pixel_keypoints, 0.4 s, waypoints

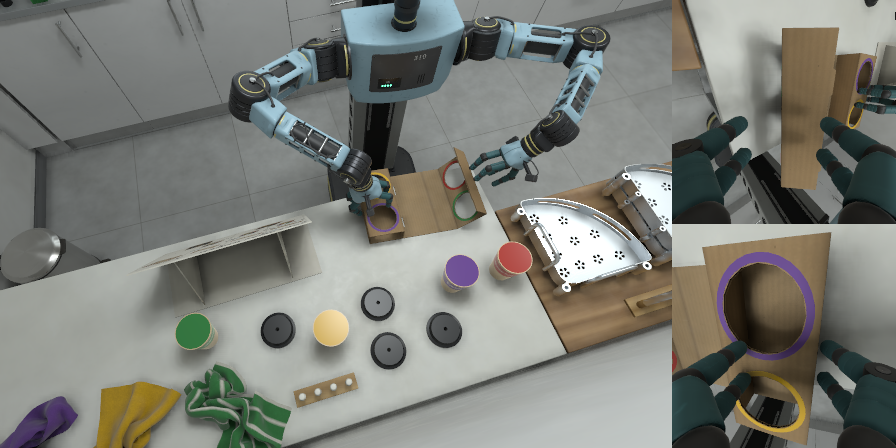R 106 -61 1157, 28 35 89, -94 28 18, 71, tips 19 -44 129, 19 43 129, -19 43 129, -19 -44 129. L 424 -139 1128, -57 43 69, -80 -11 -59, 70, tips 19 43 129, 19 -43 129, -19 -43 129, -19 43 129. Base. Camera 1087, -2 -41 -91

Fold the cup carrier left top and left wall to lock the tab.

R527443507547465510522475506t500508501i500500500m500499500r500497501 L686393504639423507660432508i500500500m500499500r500500500 B500500500
